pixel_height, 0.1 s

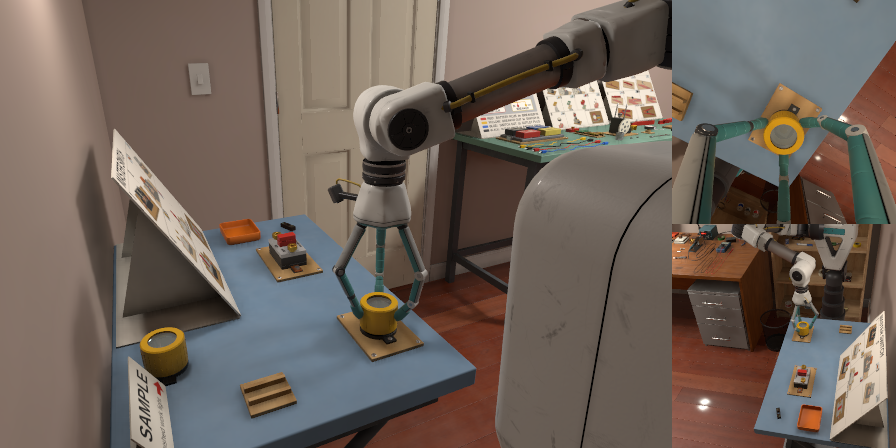R 63 380 602, -1 100 -1, 91 1 42, 53, tips 0 -33 199, 28 16 199, -29 16 199. Base. Camera 427, 0 37 93, 100 1 0

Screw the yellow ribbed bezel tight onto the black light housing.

R378305048500500500507t500496500i503502500m497502500 B500500500
